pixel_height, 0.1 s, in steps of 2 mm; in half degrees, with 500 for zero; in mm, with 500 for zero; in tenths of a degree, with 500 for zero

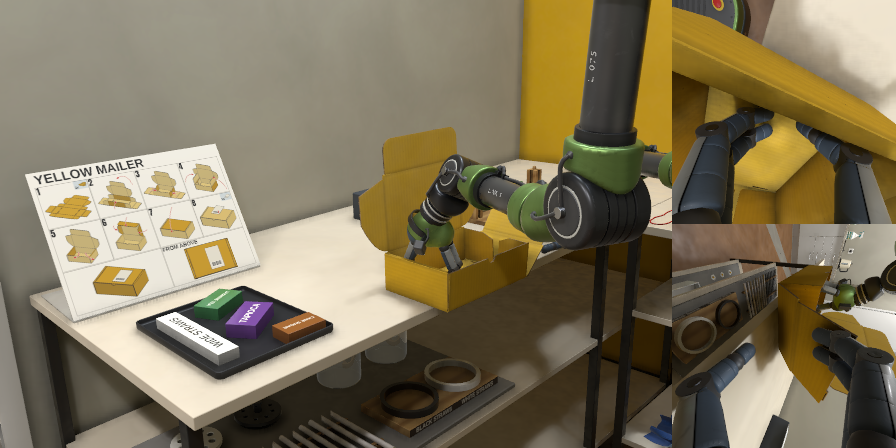R 435 446 1390, -85 36 -38, -23 -91 -34, 63, tips 0 -41 145, 12 38 146, -12 40 147. L 169 486 1232, 6 99 14, -88 -1 48, 24, tips 0 22 146, 12 -19 145, -12 -20 147. Base. Camera 1306, -1 28 96, 100 5 0

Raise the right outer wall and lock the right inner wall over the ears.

R530221446502491482501t500500500i500503500m500500500 L435291401500499498517t500501501i500469506m500500500 B500500500
